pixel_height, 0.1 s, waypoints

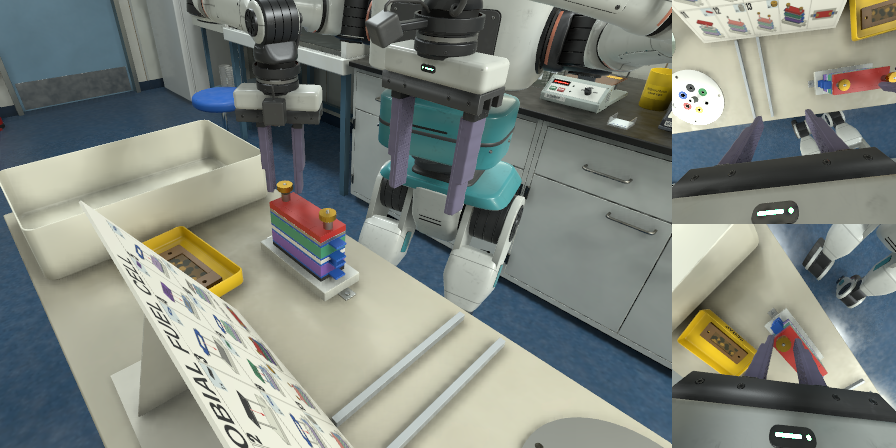R -86 354 647, 0 100 0, 100 0 -9, 37. L 114 263 468, 0 100 0, -67 0 75, 78. Base. Camera 499, 0 56 83, 100 -1 0

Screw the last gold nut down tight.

R284183145500473500500 L423188236500501500500 B500500500
